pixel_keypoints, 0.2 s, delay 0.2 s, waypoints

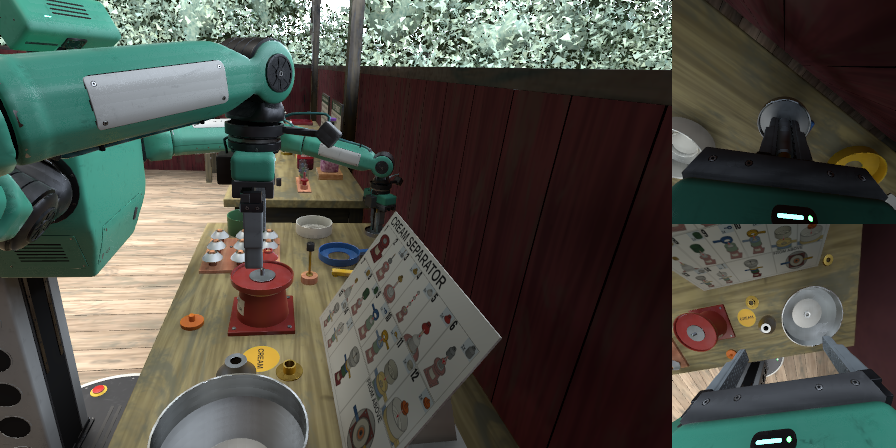R -106 19 528, -6 93 36, 13 36 -92, 110. L 132 11 1293, -6 93 37, 56 34 -76, 17. Base. Camera 537, 6 -93 -37

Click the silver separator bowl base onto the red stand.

R419386498422493500417552501 L528433434526491441522487432 B500500500
